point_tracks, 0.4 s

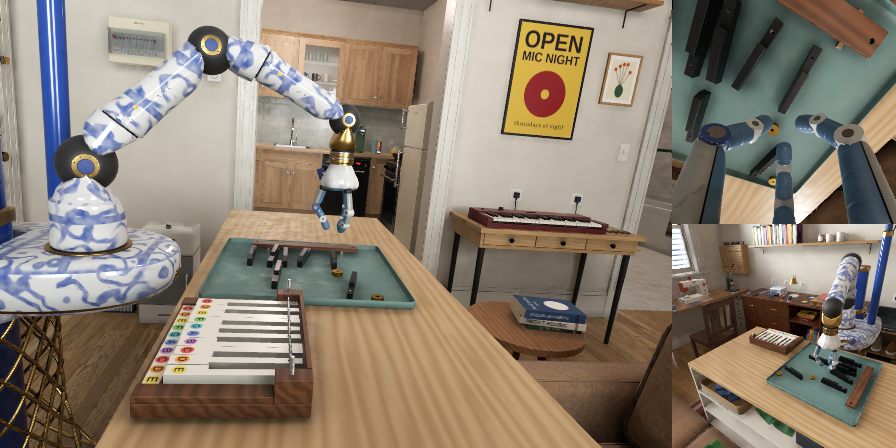R 0 2 1077, -8 98 21, 100 7 5, 29, tips 0 -22 147, 19 11 147, -19 11 146. Base. Camera 1209, 8 -97 -22
0: (339.2, 175.1, 1.053)
1: (325.1, 223.2, 1.076)
2: (344.9, 224.7, 1.078)
3: (0.000, -0.022, 0.147)
4: (0.019, 0.011, 0.147)
5: (-0.019, 0.011, 0.146)
base: (0.000, 0.000, 0.000)

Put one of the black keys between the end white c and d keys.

0: (340.2, 193.0, 1.096)
1: (326.9, 238.8, 1.120)
2: (346.1, 240.0, 1.123)
4: (0.020, 0.011, 0.147)
